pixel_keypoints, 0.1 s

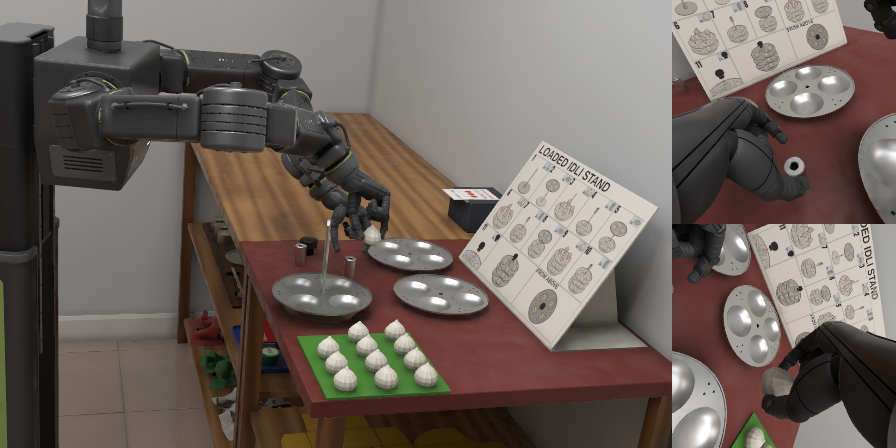R 64 17 1647, 8 100 -4, 91 -6 42, 17, tips 13 18 104, 13 59 105, 5 37 56, -8 34 50, -18 34 45. L 30 46 1794, -2 99 -14, -99 -5 -15, 27, tips 13 -12 104, 13 -66 105, 5 -37 63, -8 -34 56, -18 -33 50. Base. Camera 703, 9 -94 -33

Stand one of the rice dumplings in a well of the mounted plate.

R508433516507531518518530514t500505499i500495499m500500501r500500500l500500500 L515443500503533500524534500t500500500i500500500m500500500r500500500l500500500 B500500500
